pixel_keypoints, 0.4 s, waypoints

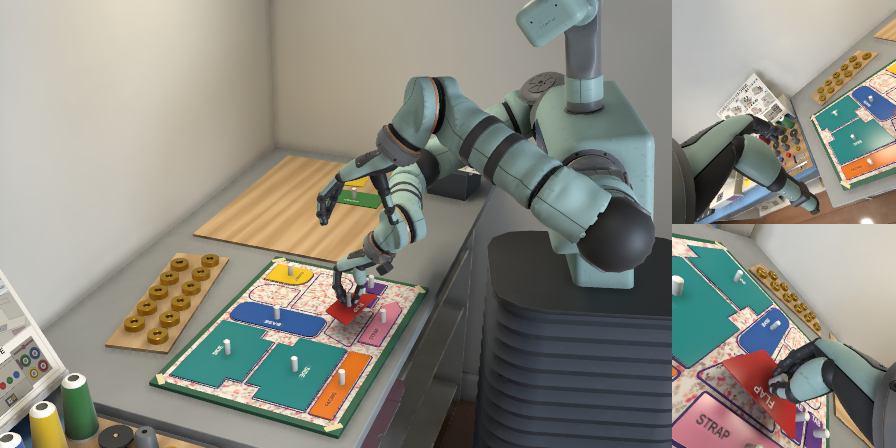R 27 143 1560, 0 89 45, -90 -20 40, 5, tips 13 31 105, 20 50 105, 5 48 106. L 34 -10 1177, 0 90 44, 99 5 -10, 81, tips 13 10 103, 18 -89 104, 3 -90 105. Base. Camera 885, 0 -90 -44

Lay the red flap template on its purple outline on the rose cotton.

R511550501516634501506631499t500505499i499497499m500497498 L523371501 B500500500
